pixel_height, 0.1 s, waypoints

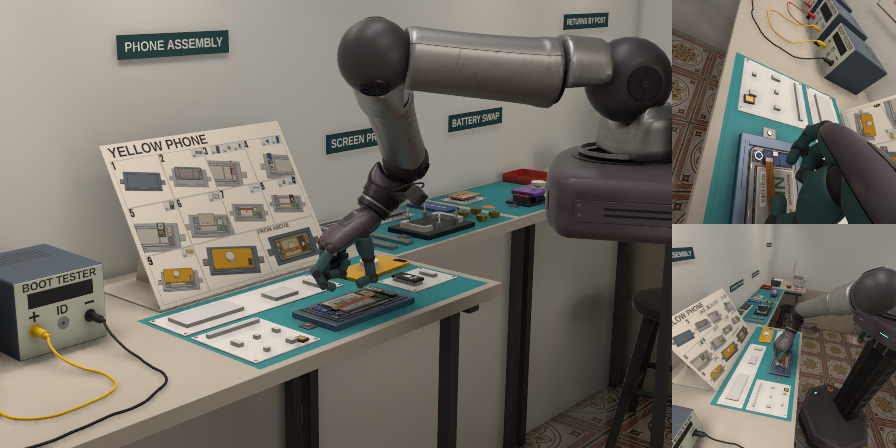R 14 485 1512, 1 100 0, -93 0 -36, 21, tips 17 22 107, 17 71 108, 6 44 74, -10 40 66, -21 39 60. Camera 525, 0 24 97, 100 0 0

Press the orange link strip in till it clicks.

R341293037501539500488t501508499i501491500m500500499r499500500l500500500
